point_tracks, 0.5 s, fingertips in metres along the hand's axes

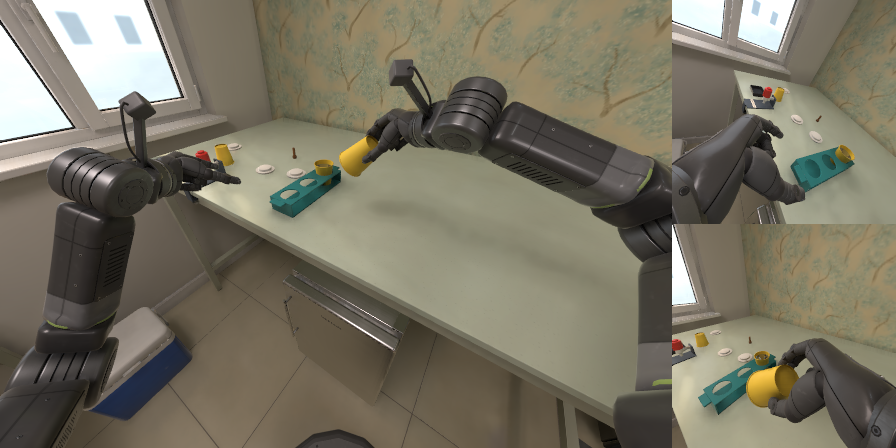R 74 -165 493, -57 35 75, 22 -81 54, 46, tips 15 16 124, 24 77 125, 7 77 125, -10 41 62, -21 40 55. L -249 -112 490, 58 -2 82, 74 43 -52, 56, tips 15 2 124, 15 -95 126, 6 -43 75, -10 -40 66, -21 -39 59. Base. Head -8 38. Camera 1430, 0 -77 -63
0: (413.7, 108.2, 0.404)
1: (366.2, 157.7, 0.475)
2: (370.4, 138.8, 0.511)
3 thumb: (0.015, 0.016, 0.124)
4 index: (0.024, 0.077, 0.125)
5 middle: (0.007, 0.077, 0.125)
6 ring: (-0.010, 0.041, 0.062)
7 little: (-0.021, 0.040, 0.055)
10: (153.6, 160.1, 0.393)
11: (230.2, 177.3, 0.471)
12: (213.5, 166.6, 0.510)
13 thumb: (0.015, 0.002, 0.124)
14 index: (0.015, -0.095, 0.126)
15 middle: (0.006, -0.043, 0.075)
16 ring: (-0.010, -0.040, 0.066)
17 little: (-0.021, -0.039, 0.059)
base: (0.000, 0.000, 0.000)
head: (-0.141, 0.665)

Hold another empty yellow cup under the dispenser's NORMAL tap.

0: (413.7, 108.2, 0.403)
1: (366.7, 155.6, 0.478)
2: (369.9, 140.8, 0.506)
3 thumb: (0.015, 0.019, 0.124)
4 index: (0.024, 0.076, 0.125)
5 middle: (0.007, 0.076, 0.125)
10: (153.2, 160.2, 0.392)
11: (230.1, 177.4, 0.470)
12: (213.2, 166.6, 0.509)
14 index: (0.015, -0.096, 0.125)
17 little: (-0.022, -0.039, 0.059)
base: (-0.114, -0.094, -0.028)
head: (-0.139, 0.665)
